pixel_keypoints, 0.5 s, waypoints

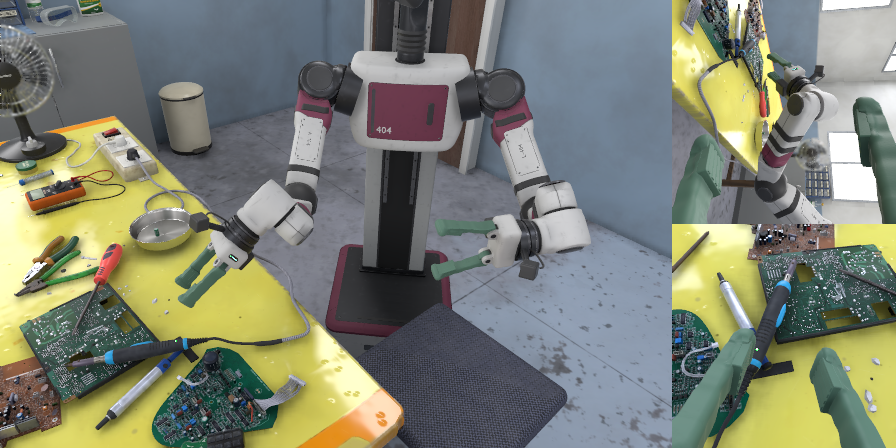R -261 113 841, -70 72 5, -37 -42 83, 45. L 175 44 795, -99 14 -1, -9 -68 -72, 100. Camera 703, -1 -82 -57

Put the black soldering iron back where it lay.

R412455528379555506357504539 L674523500606502500601571500
